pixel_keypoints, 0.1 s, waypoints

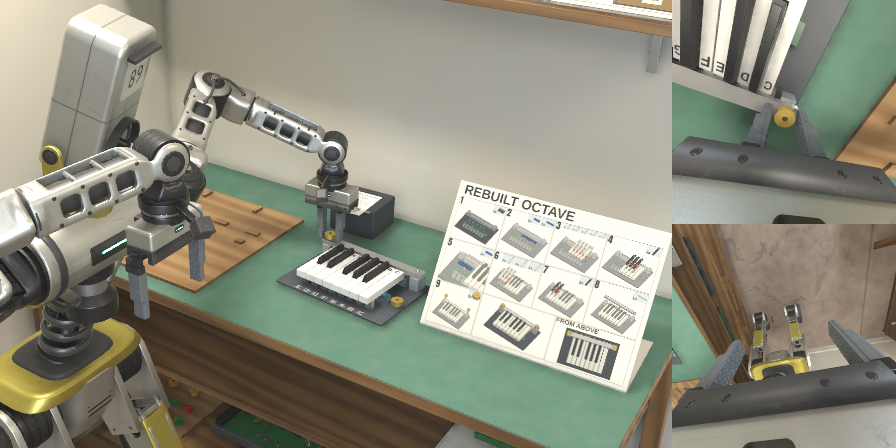R -237 95 1321, -2 89 46, -52 38 -77, 110. L -12 21 2082, -3 89 46, -88 -23 41, 31. Base. Camera 1033, 2 -89 -46

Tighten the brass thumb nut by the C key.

R329486500 L495440500483509497505514503 B499500500
